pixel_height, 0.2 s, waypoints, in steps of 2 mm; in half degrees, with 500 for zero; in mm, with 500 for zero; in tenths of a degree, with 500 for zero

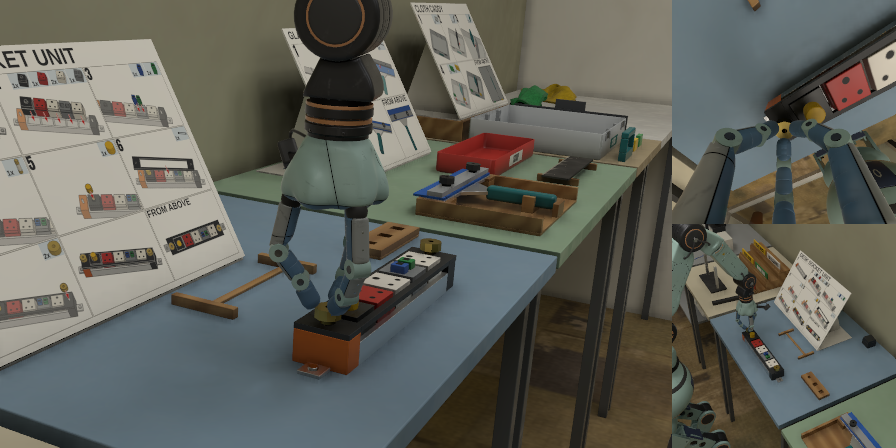R 10 275 758, 0 100 1, 100 0 1, 14, tips 0 -16 147, 13 8 147, -13 7 147. Base. Camera 1145, 2 26 96, 100 -6 0

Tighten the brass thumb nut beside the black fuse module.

R328297433499501500502t500500500i503505503m501497499
